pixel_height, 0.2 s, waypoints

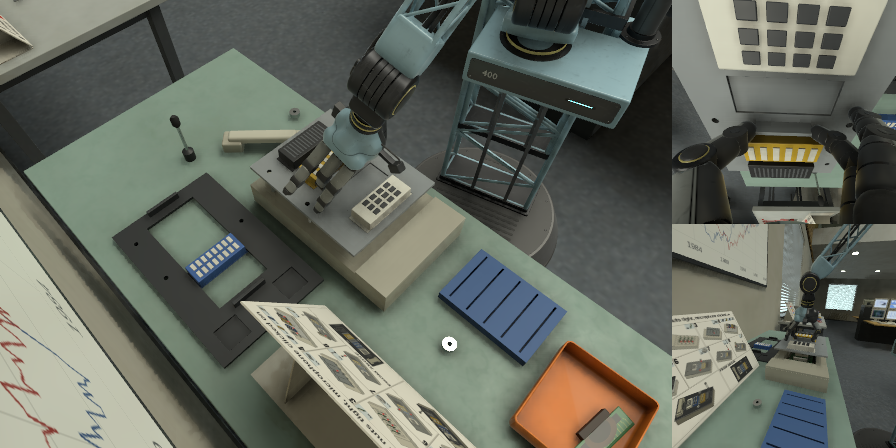R -7 753 630, -23 95 20, -71 -2 -71, 72, tips 0 -49 175, 30 93 177, 0 46 178, -30 122 159. Base. Camera 899, -2 84 55, 100 3 0

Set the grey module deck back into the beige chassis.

R343168144499499500486t500544486i500500500m500437472r500504496 B500500500
